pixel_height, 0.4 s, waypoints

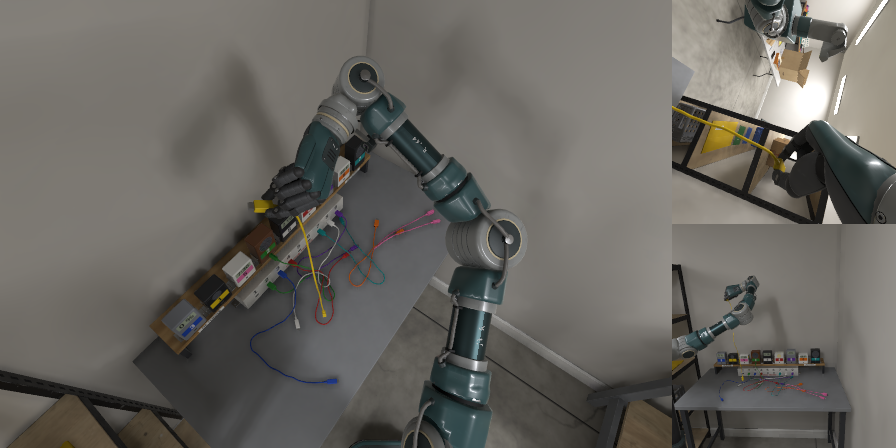R -100 421 315, -85 47 -23, 26 0 -97, 5, tips 15 33 124, 16 61 126, 6 45 63, -10 43 56, -22 42 51. Base. Camera 1119, 0 83 55, 100 0 0

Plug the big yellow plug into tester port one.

R273201699500500500495t501511497i502489497m500500500r500500500l500500500 B499499500
